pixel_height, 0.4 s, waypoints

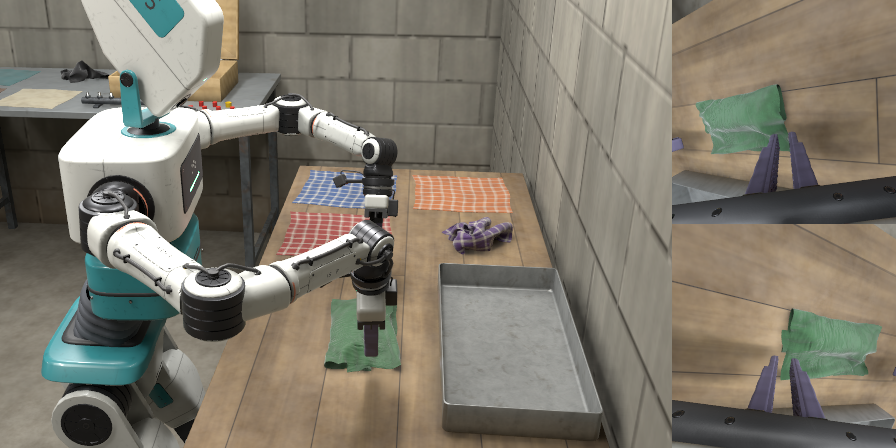R 64 802 1252, 3 95 32, 2 -33 95, 19. L 82 801 1533, -4 92 -38, 9 38 92, 16. Base. Camera 876, 0 41 91, 100 0 0

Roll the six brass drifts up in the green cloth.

R367345058487504502535 L365277059470501503516 B500500500
